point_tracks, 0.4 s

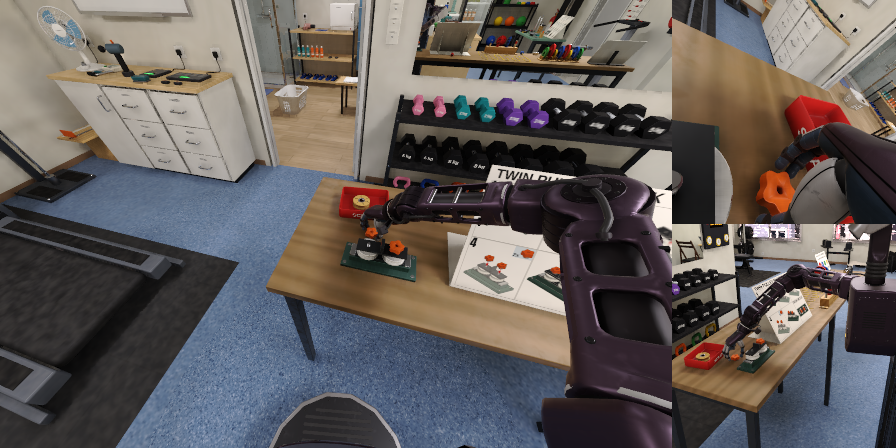R 107 24 673, 0 69 72, -55 -60 57, 42, tips 12 12 104, 20 67 105, 5 66 105, -8 34 56, -18 33 50. Base. Camera 526, 0 -69 -73
0: (376.0, 200.5, 0.586)
1: (377.4, 237.5, 0.656)
2: (364.2, 224.6, 0.691)
3: (0.012, 0.012, 0.104)
4: (0.020, 0.067, 0.105)
5: (0.005, 0.066, 0.105)
6: (-0.008, 0.034, 0.056)
7: (-0.018, 0.033, 0.050)
base: (0.000, 0.000, 0.000)

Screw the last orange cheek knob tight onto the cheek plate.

0: (376.0, 200.3, 0.586)
1: (374.5, 234.5, 0.663)
2: (366.9, 227.1, 0.683)
3: (0.013, 0.024, 0.103)
4: (0.020, 0.059, 0.105)
5: (0.005, 0.060, 0.104)
6: (-0.009, 0.034, 0.055)
